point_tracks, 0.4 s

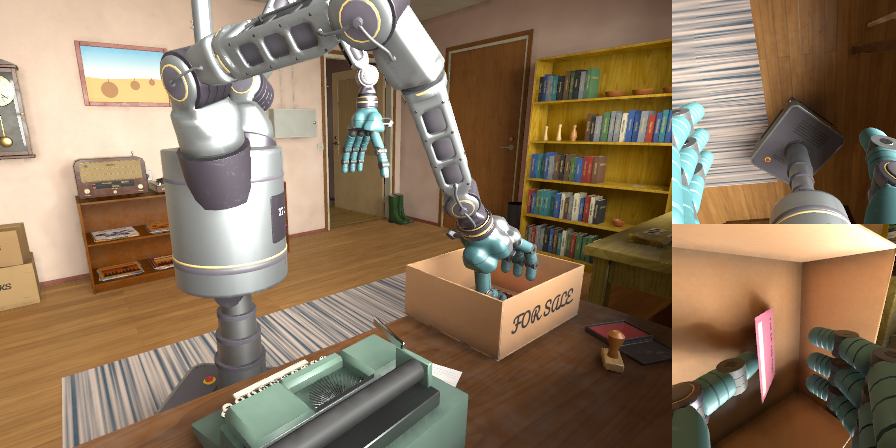R 473 160 1069, 55 64 54, 61 -75 26, 64, tips 0 -48 232, 37 44 235, 0 44 235, -37 44 235. L 125 -222 1559, 2 97 24, 48 20 -85, 202, tips 0 120 232, 37 -117 234, 0 -117 234, -37 -117 234. Camera 495, -2 -97 -24
0: (492.8, 255.3, 1.004)
1: (499.6, 293.3, 1.058)
2: (514.7, 269.3, 1.080)
3: (0.000, -0.048, 0.232)
4: (0.037, 0.044, 0.235)
5: (0.000, 0.044, 0.235)
6: (-0.037, 0.044, 0.235)
10: (366.0, 137.0, 1.530)
11: (382.3, 169.9, 1.464)
12: (351.8, 165.6, 1.653)
13: (0.000, 0.120, 0.232)
14: (0.037, -0.117, 0.234)
15: (0.000, -0.117, 0.234)
16: (-0.037, -0.117, 0.234)

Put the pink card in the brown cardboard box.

0: (492.8, 255.3, 1.004)
1: (494.4, 301.4, 1.051)
2: (519.6, 261.6, 1.087)
3: (0.000, -0.078, 0.232)
4: (0.037, 0.073, 0.235)
5: (0.000, 0.073, 0.235)
6: (-0.037, 0.073, 0.235)
10: (366.1, 137.0, 1.530)
11: (382.3, 170.0, 1.464)
12: (351.8, 165.6, 1.653)
